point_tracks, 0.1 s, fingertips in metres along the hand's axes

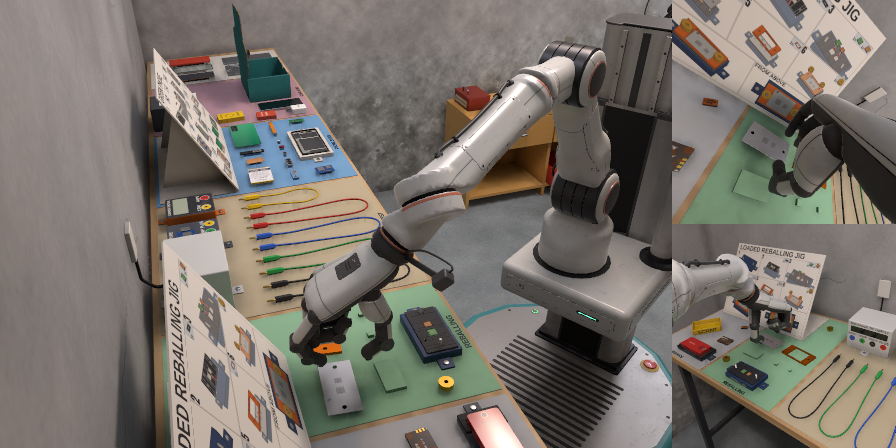R 13 211 950, 4 85 53, -98 13 -13, 32, tips 22 29 159, 22 104 161, 9 62 105, -14 57 94, -30 56 84. Base. Camera 721, -4 -85 -53
0: (340.5, 298.6, 0.886)
1: (359.6, 356.0, 0.953)
2: (326.5, 361.3, 0.947)
3 thumb: (0.022, 0.029, 0.159)
4 index: (0.022, 0.104, 0.161)
5 middle: (0.009, 0.062, 0.105)
6 ring: (-0.014, 0.057, 0.094)
7 little: (-0.030, 0.056, 0.084)
base: (0.000, 0.000, 0.000)

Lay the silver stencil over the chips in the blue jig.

0: (334.9, 307.3, 0.886)
1: (353.5, 364.8, 0.952)
2: (320.4, 369.8, 0.945)
4 index: (0.022, 0.103, 0.161)
5 middle: (0.009, 0.062, 0.106)
